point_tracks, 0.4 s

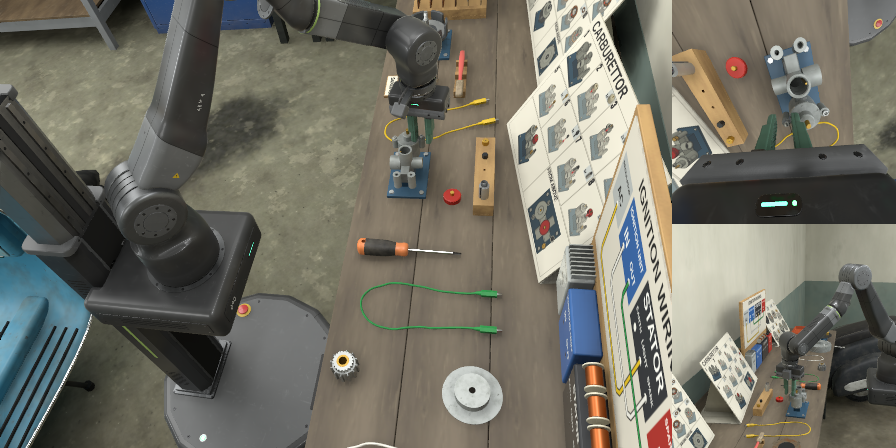R 180 -185 1142, 18 60 78, -91 -19 36, 20. Base. Camera 1732, -18 -60 -78
0: (417.4, 89.6, 1.049)
1: (430.5, 136.1, 1.135)
2: (411.8, 133.5, 1.150)
base: (0.000, 0.000, 0.000)

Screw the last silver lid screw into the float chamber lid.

0: (416.4, 89.7, 1.050)
1: (427.6, 135.2, 1.139)
2: (412.4, 134.5, 1.149)
base: (0.000, 0.000, 0.001)
